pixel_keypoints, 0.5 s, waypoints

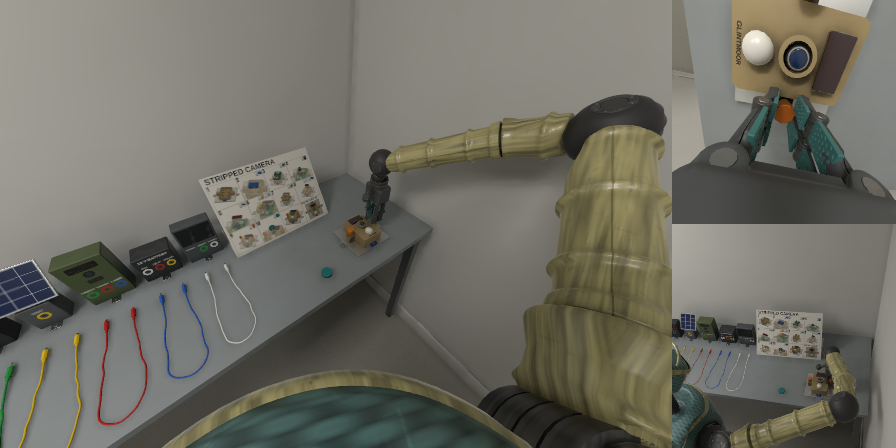R 152 -32 899, 0 74 67, -52 -57 63, 22. Base. Head -14 42. Camera 653, 0 -74 -67

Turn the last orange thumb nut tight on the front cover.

R540449501535490505537483498 B500500500
